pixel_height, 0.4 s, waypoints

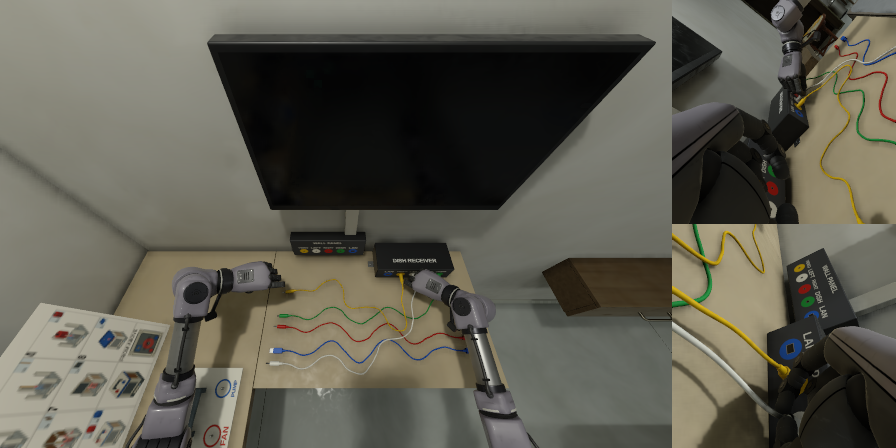R 281 779 288, 0 85 52, -91 -22 36, 0, tips 14 39 107, 21 53 110, 5 45 63, -12 44 55, -28 40 51. L -190 667 242, 27 91 31, -95 30 -8, 10, tips 16 -29 108, 22 -64 109, 5 -43 74, -11 -40 66, -27 -38 59. Base. Head 0 55. Camera 808, 0 82 57, 100 0 0

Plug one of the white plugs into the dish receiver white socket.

R413281031501500500500t502506498i500495497m500500500r500500500l500499501 L273281143500500500501t500500500i500500500m500500500r500500500l500500500
